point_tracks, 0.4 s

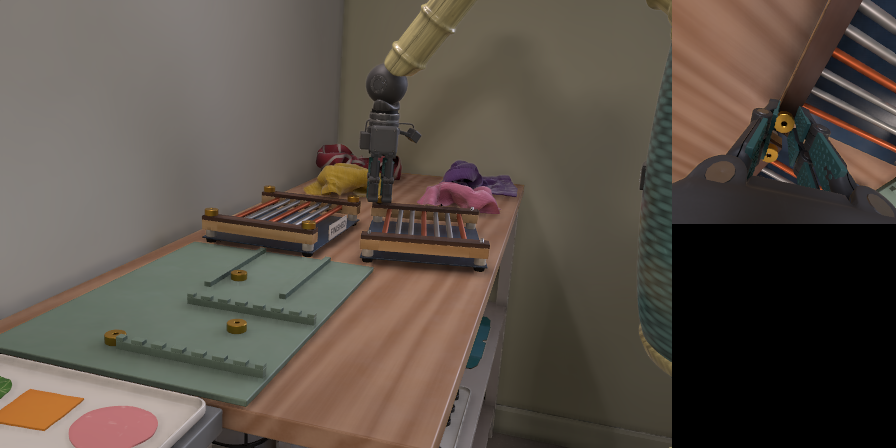R 94 -69 1475, -5 97 24, 3 24 -97, 23. Base. Camera 366, 5 -97 -24
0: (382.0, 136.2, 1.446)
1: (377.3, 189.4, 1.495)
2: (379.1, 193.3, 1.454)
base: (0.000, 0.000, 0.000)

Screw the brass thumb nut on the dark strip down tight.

0: (381.1, 134.5, 1.446)
1: (377.7, 187.0, 1.503)
2: (377.6, 192.2, 1.447)
